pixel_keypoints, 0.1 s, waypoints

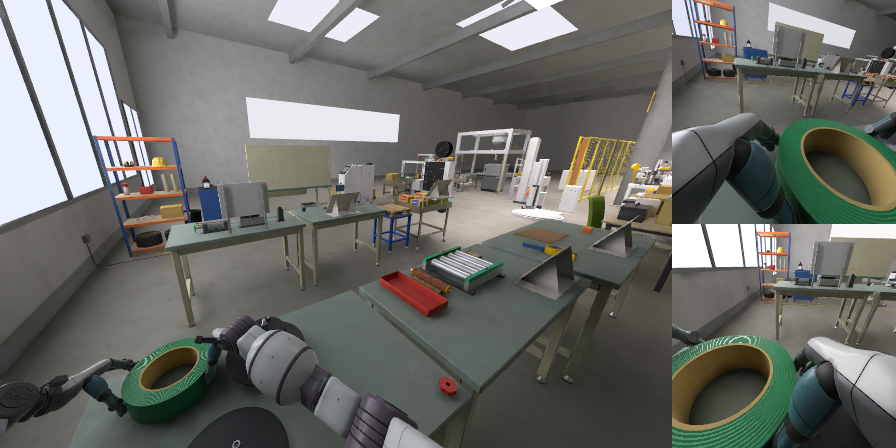R -441 481 778, -45 89 10, -35 -28 89, 86, tips 16 -15 151, 20 128 153, 9 54 93. L -640 507 701, 57 65 49, 42 28 -86, 119, tips 18 15 151, 28 -130 153, 6 -130 154. Base. Camera 739, 0 -95 -30

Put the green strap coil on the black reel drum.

R383664493367725499371691488t507501501i502501501m500500500 L258720507292769508308711506t503498501i502501500m500500500 B500500500
